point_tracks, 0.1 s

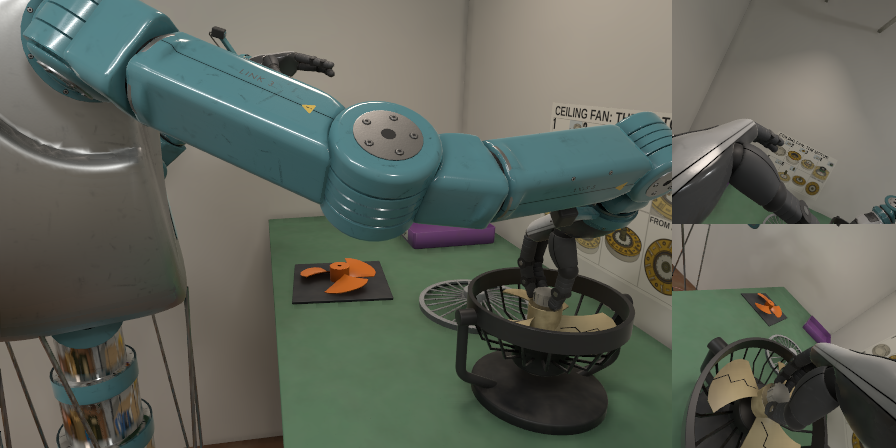R 276 91 637, 3 95 30, -20 -29 94, 23, tips 17 28 124, 24 66 125, 6 67 124. L -61 -297 965, 60 46 -65, -80 37 -48, 96, tips 15 12 123, 21 -106 124, 4 -106 125. Base. Camera 431, -2 -96 -30
0: (555.9, 204.1, 0.601)
1: (556.7, 300.0, 0.617)
2: (536.6, 286.1, 0.657)
3: (0.017, 0.028, 0.124)
4: (0.024, 0.066, 0.125)
5: (0.006, 0.067, 0.124)
10: (272.5, 58.3, 1.043)
11: (279.1, 79.7, 0.937)
12: (327.6, 66.7, 0.993)
13: (0.015, 0.012, 0.123)
14: (0.021, -0.106, 0.124)
15: (0.004, -0.106, 0.125)
base: (0.000, 0.000, 0.000)

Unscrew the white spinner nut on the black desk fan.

0: (555.7, 203.9, 0.602)
1: (554.2, 296.8, 0.625)
2: (538.4, 288.3, 0.650)
3: (0.016, 0.046, 0.118)
4: (0.022, 0.058, 0.122)
5: (0.006, 0.059, 0.121)
10: (272.7, 58.4, 1.043)
11: (279.2, 79.7, 0.937)
12: (327.8, 66.7, 0.993)
